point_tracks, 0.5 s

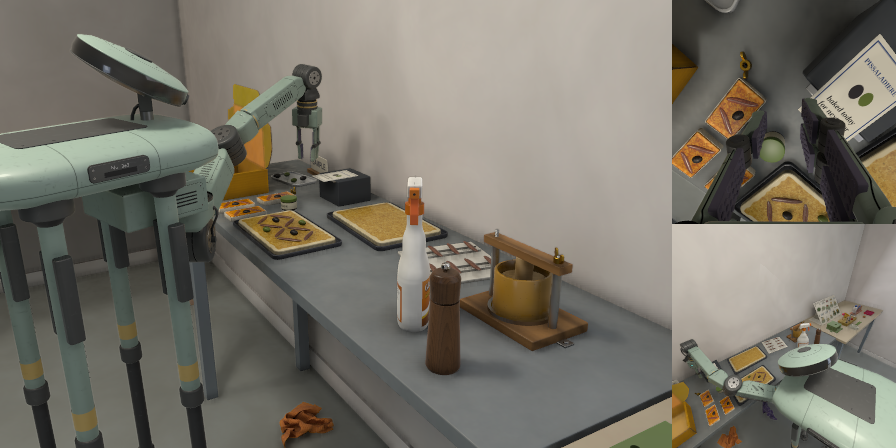R -91 -226 2057, -1 92 40, 95 13 -27, 33. Base. Camera 621, -3 -94 -33
0: (306.3, 115.7, 2.009)
1: (298.8, 151.7, 2.064)
2: (314.4, 153.4, 2.050)
base: (0.000, 0.000, 0.000)

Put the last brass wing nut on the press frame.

0: (295.3, 139.7, 2.098)
1: (286.3, 173.5, 2.150)
2: (301.4, 175.7, 2.138)
